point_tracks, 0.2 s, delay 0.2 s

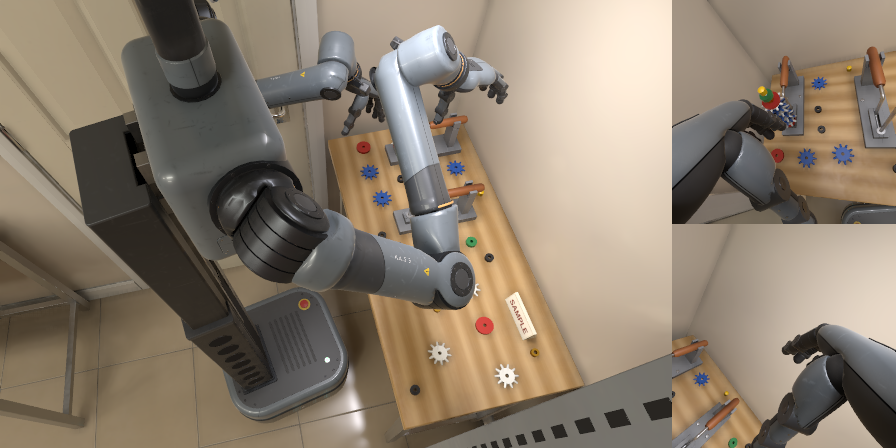R 249 -236 887, 14 45 88, 84 -52 13, 96, tips 17 -13 122, 29 106 123, 6 107 125, -18 107 121. L 66 -251 1127, -10 71 70, -71 44 -55, 96, tips 17 13 122, 29 -106 123, 6 -107 125, -18 -107 121. Base. Camera 1129, -2 -49 -87
0: (470.3, 54.2, 0.782)
1: (438.5, 116.7, 0.880)
2: (486.5, 87.9, 0.895)
3: (0.017, -0.013, 0.122)
4: (0.029, 0.106, 0.123)
5: (0.006, 0.107, 0.125)
6: (-0.018, 0.107, 0.121)
10: (369.3, 76.2, 1.043)
11: (345.3, 129.1, 1.095)
12: (377.1, 114.5, 1.159)
13: (0.017, 0.013, 0.122)
14: (0.029, -0.106, 0.123)
15: (0.006, -0.107, 0.125)
16: (-0.018, -0.107, 0.121)
base: (0.000, 0.000, 0.000)

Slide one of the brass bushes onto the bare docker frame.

0: (469.8, 53.7, 0.781)
1: (438.1, 116.3, 0.879)
2: (486.2, 87.5, 0.894)
10: (368.4, 76.1, 1.043)
11: (344.5, 129.1, 1.095)
12: (376.4, 114.4, 1.159)
base: (0.023, -0.001, -0.083)
